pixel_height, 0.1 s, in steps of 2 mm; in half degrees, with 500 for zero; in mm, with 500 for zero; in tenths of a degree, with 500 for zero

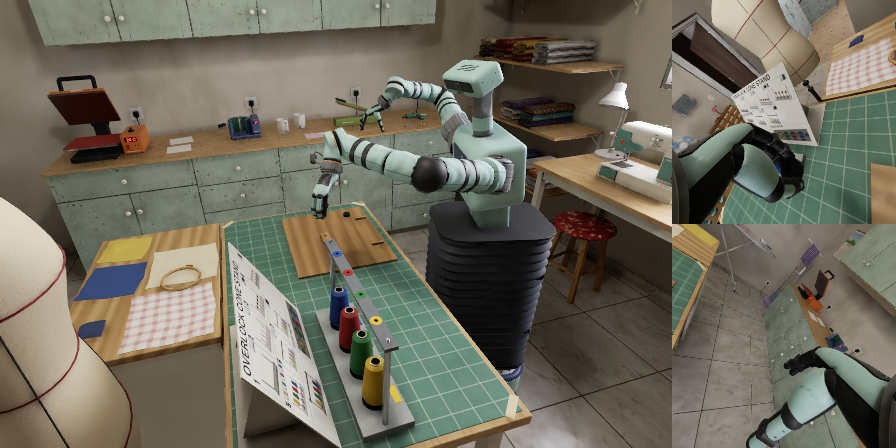R 141 466 1712, 0 100 0, -89 0 45, 81, tips 13 -10 103, 18 89 104, 3 90 105. L -61 505 987, 0 100 0, 37 0 93, 20, tips 13 -22 104, 21 -55 105, 5 -53 105. Base. Camera 1607, -2 48 88, 100 4 0

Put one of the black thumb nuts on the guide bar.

R371128571 L323214561500487500485t502490497i499506498m500504498 B500500500
